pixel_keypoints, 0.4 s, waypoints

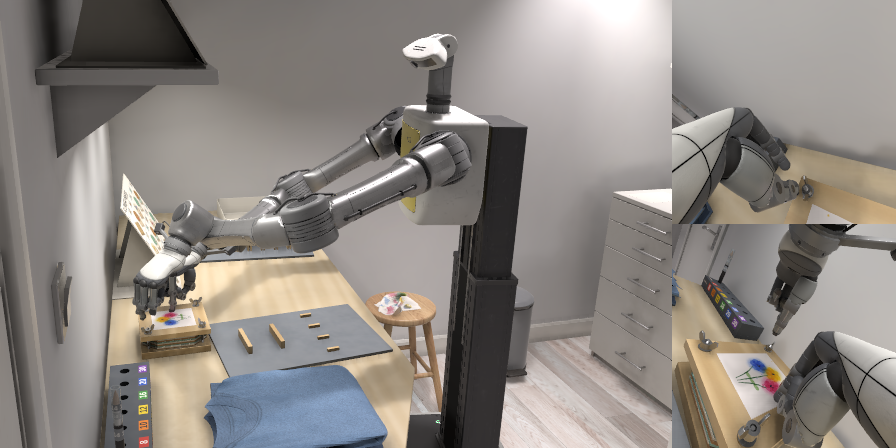R -408 207 1654, -15 99 -5, -52 -12 -85, 0, tips 23 48 87, 18 53 135, 7 47 80, -11 43 71. L -431 201 1515, -16 95 28, 42 -19 89, 6, tips 16 -34 134, 17 -66 135, 7 -47 80, -11 -44 71. Base. Camera 772, 2 -95 -30

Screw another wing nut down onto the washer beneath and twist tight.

R344562502340632504334632504t500500500i497514503m500500500r501500500 L318563512313633506310638509t500500500i501501500m500500500r500500499 B500500500
